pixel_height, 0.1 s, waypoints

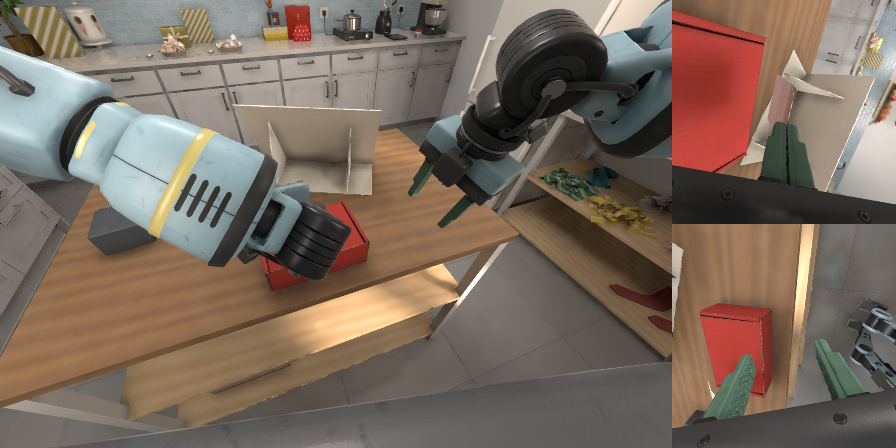R 152 264 299, -17 97 19, 57 26 -78, 60. L -89 324 354, -30 50 81, -17 -86 47, 0. Base. Head -7 46. Camera 534, 0 72 69, 100 0 0

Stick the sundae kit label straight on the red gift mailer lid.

R429202271500500500500 L289207211499501500500 B503481498 E498498
